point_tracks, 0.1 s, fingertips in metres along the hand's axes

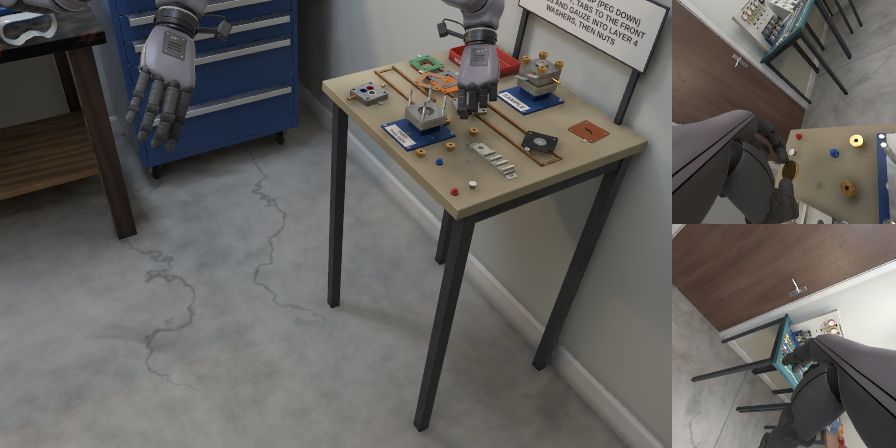R -269 -152 968, -46 80 39, 34 56 -76, 96, tips 15 -12 123, 26 105 124, 5 106 125, -16 106 122, -40 102 103. L 275 -223 1307, 14 81 57, 28 -59 76, 9, tips 15 -28 108, 22 -60 110, 5 -44 65, -12 -42 58, -28 -39 52. Base. Camera 797, 3 -75 -66
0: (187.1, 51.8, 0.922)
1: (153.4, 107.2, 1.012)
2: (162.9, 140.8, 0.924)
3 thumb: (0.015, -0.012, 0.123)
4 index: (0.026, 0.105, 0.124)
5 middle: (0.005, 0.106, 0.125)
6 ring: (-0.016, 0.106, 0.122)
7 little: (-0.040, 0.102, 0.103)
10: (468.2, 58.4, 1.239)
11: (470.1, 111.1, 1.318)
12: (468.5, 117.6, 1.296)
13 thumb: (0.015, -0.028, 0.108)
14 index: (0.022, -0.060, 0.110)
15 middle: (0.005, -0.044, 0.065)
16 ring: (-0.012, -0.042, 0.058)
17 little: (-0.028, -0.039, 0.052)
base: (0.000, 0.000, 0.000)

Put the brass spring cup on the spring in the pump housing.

0: (187.0, 51.6, 0.922)
1: (153.3, 107.1, 1.012)
2: (162.8, 140.7, 0.924)
10: (451.3, 45.0, 1.271)
11: (453.0, 99.4, 1.344)
12: (449.5, 103.1, 1.330)
13 thumb: (0.016, -0.035, 0.106)
14 index: (0.022, -0.054, 0.107)
15 middle: (0.005, -0.045, 0.063)
16 ring: (-0.012, -0.043, 0.056)
17 little: (-0.028, -0.040, 0.051)
